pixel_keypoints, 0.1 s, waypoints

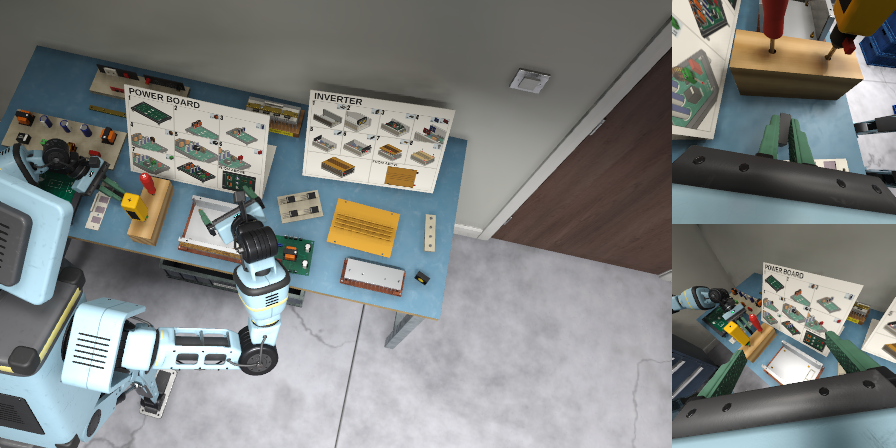R -269 -51 1450, -48 -46 75, 84 -50 23, 110. L -652 -90 1790, 62 51 60, -38 86 -33, 14. Base. Camera 1738, 6 -34 -94

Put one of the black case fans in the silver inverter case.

R407501500366487500412448500 L247418492281455494283447491 B500500500
